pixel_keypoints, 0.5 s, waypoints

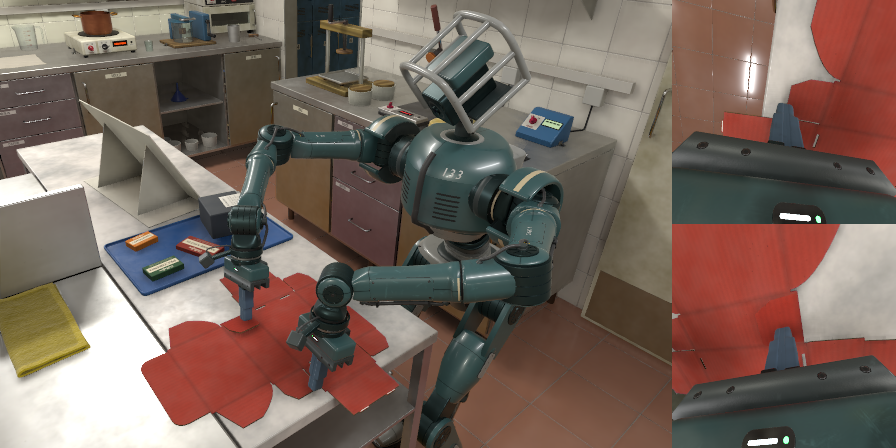R -194 195 1118, -4 97 24, -65 -21 73, 0. L -37 290 947, -18 90 39, -61 -41 67, 0. Base. Camera 751, 3 -87 -50

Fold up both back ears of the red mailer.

R410559503413641500408634505 L489666506474740508482753504 B500500500
